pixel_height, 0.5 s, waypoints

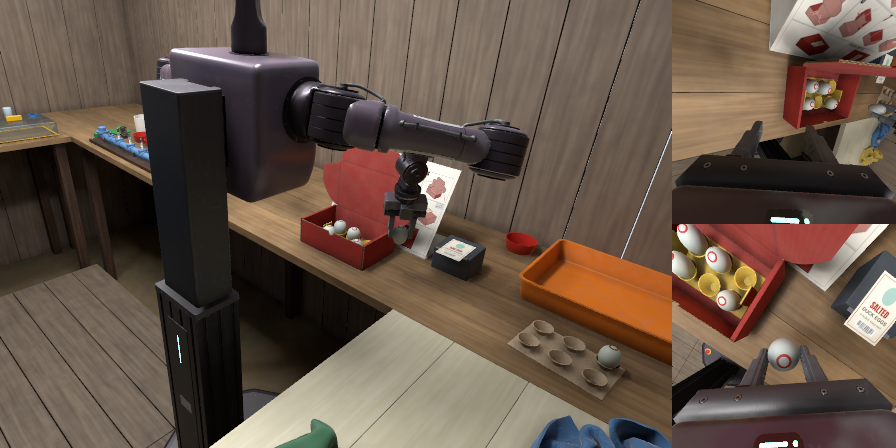R 214 553 1098, 1 98 19, 100 -1 -2, 44. L -117 499 1418, 38 87 -33, 66 -50 -56, 60. Base. Camera 698, 3 44 90, 100 -6 0

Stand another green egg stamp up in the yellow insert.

R350213139500495500495 L292169199 B500500500
